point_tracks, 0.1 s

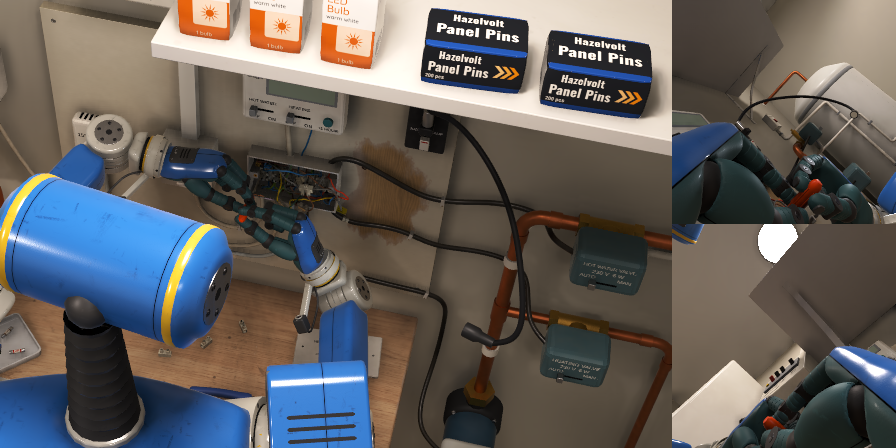R -137 -12 1693, -92 -38 -7, 31 -62 -72, 0, tips 16 38 124, 16 57 125, 6 45 63. L -138 -30 1703, 66 59 47, -73 35 59, 0, tips 17 -36 124, 16 -56 125, 7 -45 63. Camera 1515, 6 -70 -71
0: (317.7, 245.5, 1.702)
1: (242.8, 219.5, 1.700)
2: (246.1, 211.2, 1.686)
3: (0.016, 0.038, 0.124)
4: (0.016, 0.057, 0.125)
5: (0.006, 0.045, 0.063)
10: (187.4, 154.2, 1.647)
11: (239.7, 205.5, 1.709)
12: (248.7, 200.8, 1.697)
13: (0.017, -0.036, 0.124)
14: (0.016, -0.056, 0.125)
15: (0.007, -0.045, 0.063)

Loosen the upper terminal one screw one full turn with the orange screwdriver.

0: (317.8, 246.2, 1.705)
1: (243.0, 220.2, 1.703)
2: (246.4, 211.9, 1.689)
3: (0.020, 0.070, 0.107)
4: (0.023, 0.023, 0.106)
10: (187.8, 152.6, 1.646)
11: (240.0, 203.9, 1.709)
12: (249.0, 199.2, 1.697)
13: (0.020, -0.070, 0.107)
14: (0.023, -0.023, 0.106)
15: (0.007, -0.044, 0.063)
